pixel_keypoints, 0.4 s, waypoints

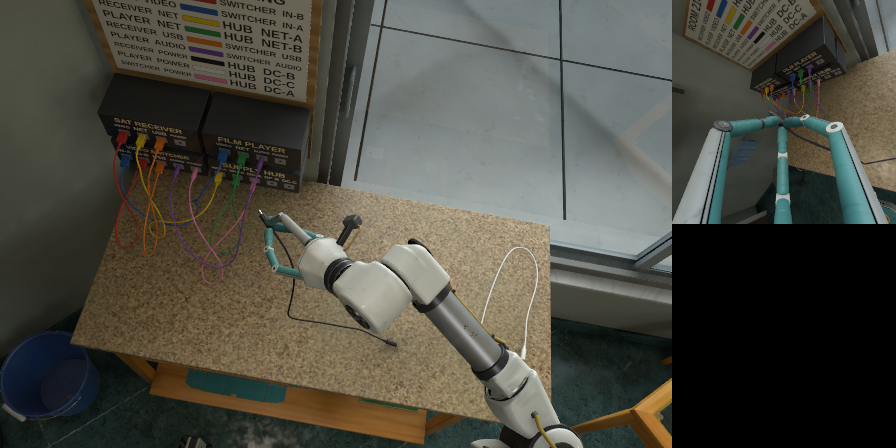R -112 9 1015, -57 -33 75, 30 77 57, 7, tips 0 -15 200, 7 1 199, -7 1 199. Base. Camera 1419, 8 -44 -89

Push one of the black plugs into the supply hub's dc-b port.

R475539530433498522436512519t500501500i488498496m513498496 B500500500
